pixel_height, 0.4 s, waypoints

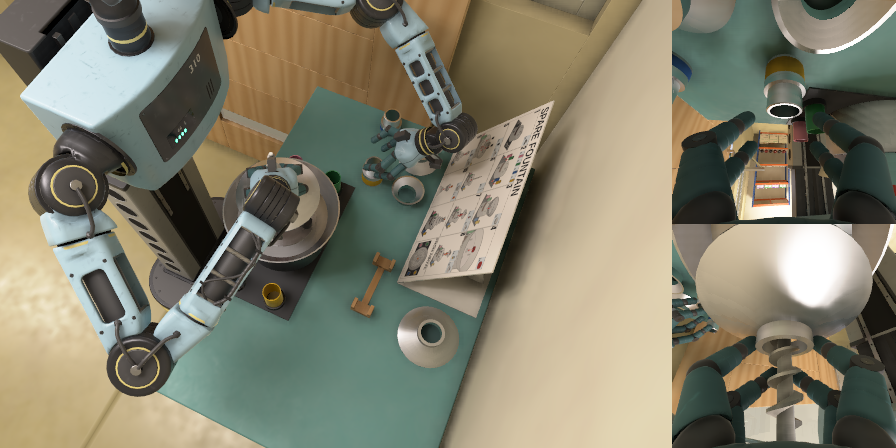R -103 882 496, -7 76 64, -100 -1 -9, 52, tips 19 -33 131, 19 35 131, -19 11 127, -19 -12 127. L 113 1046 643, -67 72 17, -25 0 -97, 59, tips 19 37 131, 19 -38 131, -19 -38 132, -19 38 131. Base. Camera 1143, 1 91 41, 100 -1 0

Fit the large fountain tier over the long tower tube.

R277181243500500499486t500516497i500475495m500500500r500500500 L374169037500500501499t500500500i500500500m500500500r500500501 B500500500
